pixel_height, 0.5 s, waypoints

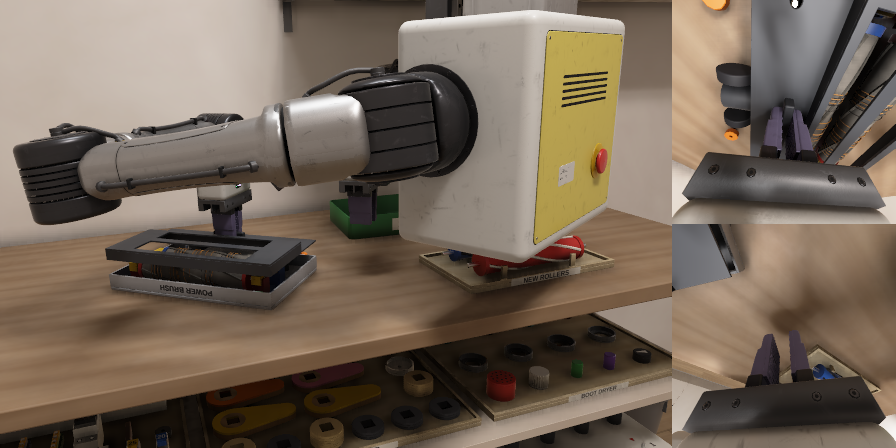R 40 254 963, 0 100 0, 35 0 94, 16. L -199 279 966, 0 100 0, -34 0 -94, 9. Base. Camera 352, -1 27 96, 100 3 0

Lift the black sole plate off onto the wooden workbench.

R362214098 L191224108500500500491 B500500500
